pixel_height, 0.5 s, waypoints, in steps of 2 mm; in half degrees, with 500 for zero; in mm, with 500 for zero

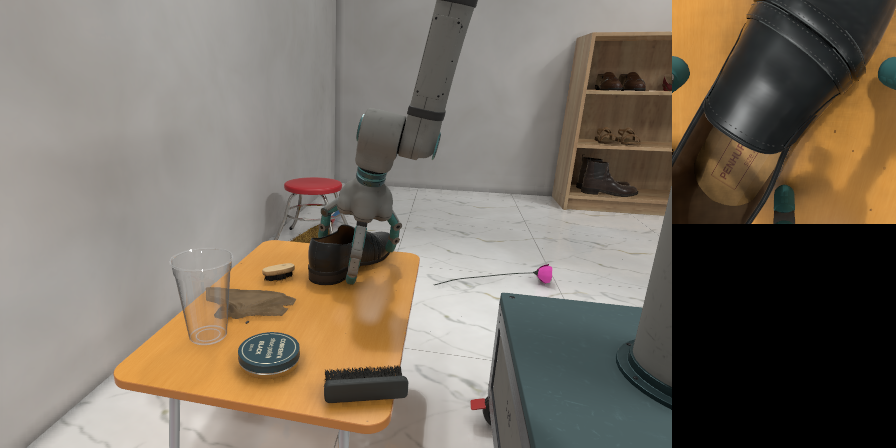R 46 363 949, -13 95 28, 79 27 -55, 160, tips 0 -90 179, 77 45 179, -77 45 179. Camera 705, 0 30 95, 100 -1 0

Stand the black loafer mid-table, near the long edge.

R354250171500500500459t500527503i481489502m516490502
